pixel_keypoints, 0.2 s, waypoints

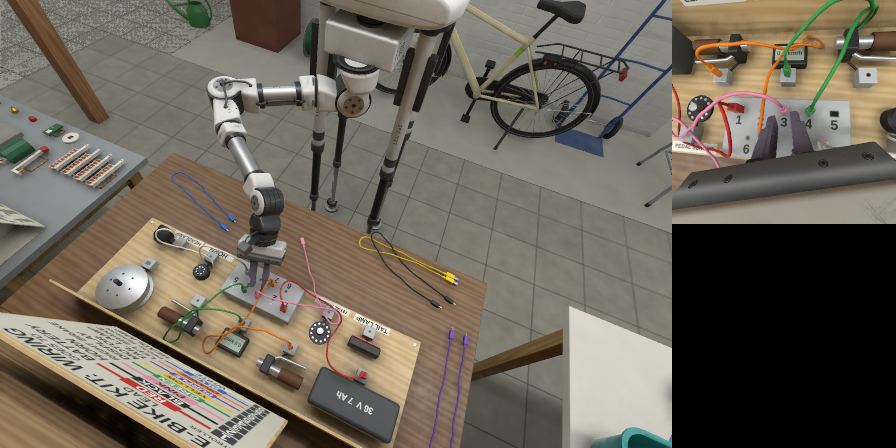R -203 154 804, -18 92 34, -98 -19 1, 19. Base. Camera 1658, 9 -56 -83

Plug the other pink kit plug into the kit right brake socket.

R425500437429566453414562452 B500500500
